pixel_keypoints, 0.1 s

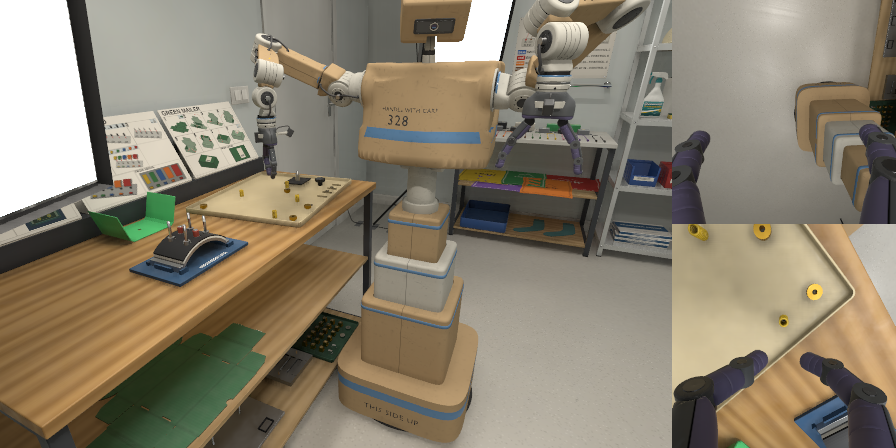R -214 -168 1266, 2 93 38, 41 34 -85, 27, tips 0 -22 146, 0 22 146. L 425 -125 812, 2 92 38, -90 -15 41, 126, tips 0 75 146, 0 -74 147. Base. Camera 485, -2 -93 -38

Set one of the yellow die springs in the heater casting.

R432378508433431504436435511i500500500 L710322500 B500500500
